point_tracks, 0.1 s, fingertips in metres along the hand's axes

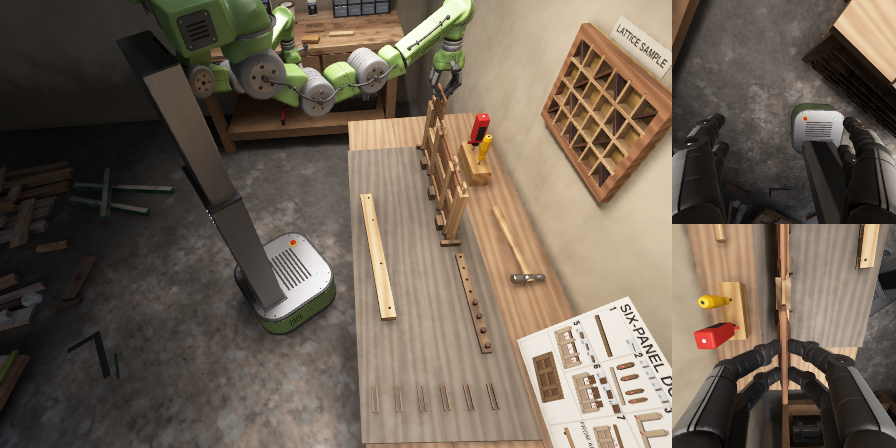R 363 -446 1141, 7 62 78, -100 6 4, 2, tips 18 -8 146, 18 10 146, -18 9 147, -18 -9 147. L -182 -626 1481, 8 62 78, 58 61 -54, 126, tips 18 74 147, 18 -74 147, -18 -74 147, -18 74 147. Base. Camera 989, -8 -62 -78
0: (448.5, 56.3, 1.047)
1: (444.9, 91.6, 1.140)
2: (438.4, 92.1, 1.141)
3 thumb: (0.018, -0.008, 0.146)
4 index: (0.018, 0.010, 0.146)
5 middle: (-0.018, 0.009, 0.147)
6 ring: (-0.018, -0.009, 0.147)
10: (288.8, 53.5, 1.387)
11: (302.5, 87.6, 1.441)
12: (285.4, 74.9, 1.520)
13 thumb: (0.018, 0.074, 0.147)
14 index: (0.018, -0.074, 0.147)
15 middle: (-0.018, -0.074, 0.147)
16 ring: (-0.018, 0.074, 0.147)
base: (0.000, 0.000, 0.000)

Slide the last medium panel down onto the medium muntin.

0: (447.0, 64.1, 1.065)
1: (443.4, 98.2, 1.159)
2: (437.6, 98.7, 1.160)
3 thumb: (0.018, 0.002, 0.142)
4 index: (0.018, -0.005, 0.139)
5 middle: (-0.018, -0.007, 0.139)
6 ring: (-0.018, 0.007, 0.140)
10: (288.8, 53.5, 1.387)
11: (302.5, 87.6, 1.442)
12: (285.4, 74.8, 1.520)
